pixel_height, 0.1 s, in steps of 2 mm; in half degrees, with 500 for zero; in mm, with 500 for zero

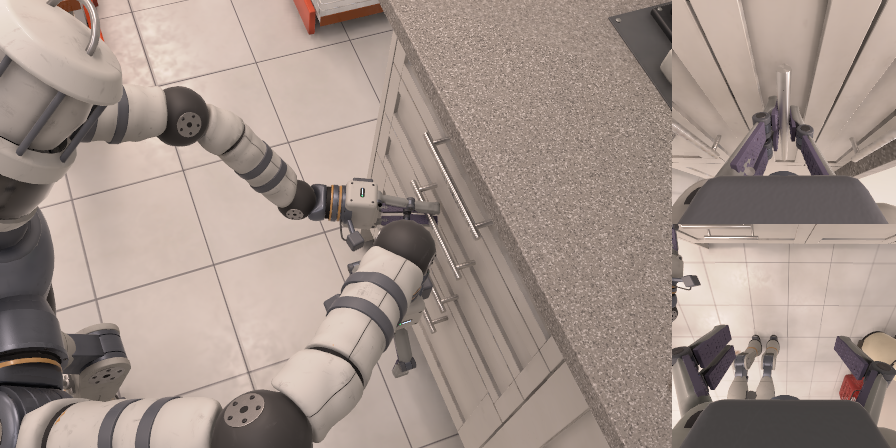R 122 994 390, 0 100 0, 34 0 -94, 120. L 233 1172 677, 100 3 -5, 3 -100 1, 11. Camera 1824, 5 87 48, 100 -6 0

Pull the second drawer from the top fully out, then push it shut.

R380327415 L420213326499500500490
